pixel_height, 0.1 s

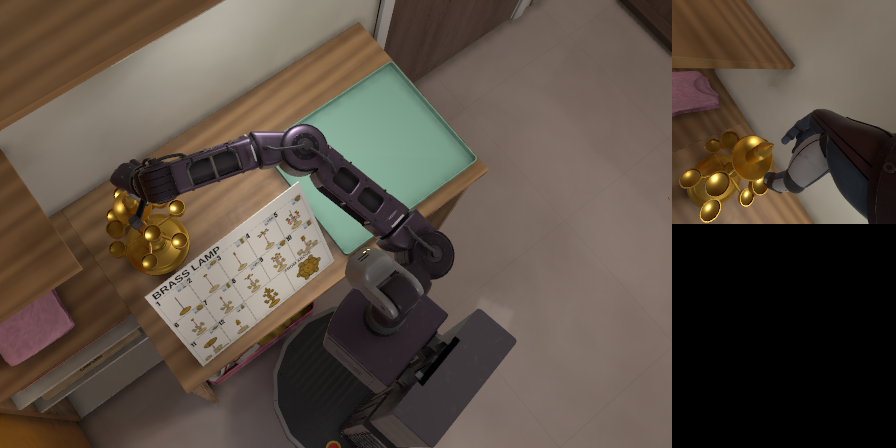R -330 1305 483, 0 100 0, -84 0 54, 28, tips 13 11 104, 13 67 106, 5 36 62, -8 34 55, -18 33 50. Base. Camera 1688, 6 95 31, 100 -6 0

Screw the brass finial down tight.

R156198388500500500499t500500500i500501500m500500500r500500500l500500500 B500500500
